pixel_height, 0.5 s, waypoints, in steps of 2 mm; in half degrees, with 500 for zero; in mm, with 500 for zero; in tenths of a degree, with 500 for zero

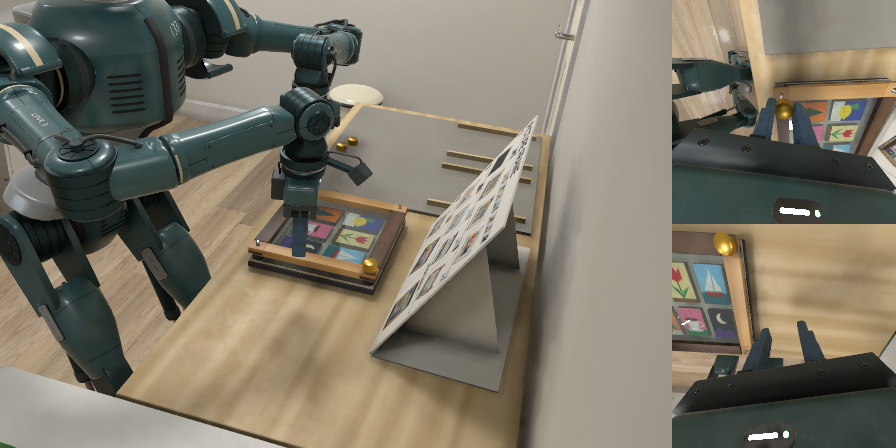R -14 576 929, 0 100 3, -2 3 -100, 37. L -14 595 1269, 1 100 1, 84 0 -54, 24. Base. Camera 1504, 4 51 86, 100 -7 0

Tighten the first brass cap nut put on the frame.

R362238453501491500500 L302165445500502501477 B500500500
